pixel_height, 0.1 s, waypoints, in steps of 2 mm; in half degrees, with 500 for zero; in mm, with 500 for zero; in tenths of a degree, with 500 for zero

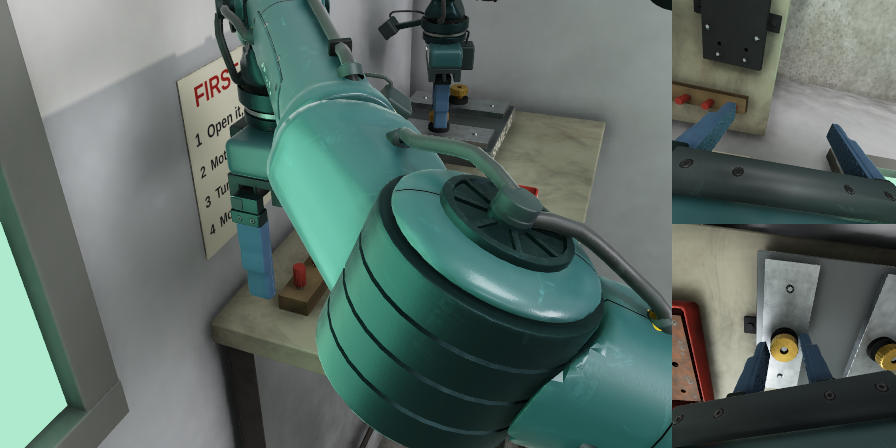R 152 402 958, 0 100 0, 8 0 100, 37. L -46 317 473, 0 100 0, -41 0 -91, 110. Base. Camera 1317, -2 53 85, 100 3 0

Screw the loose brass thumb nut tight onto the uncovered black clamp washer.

R439113458500467500500 L295243500 B499500500
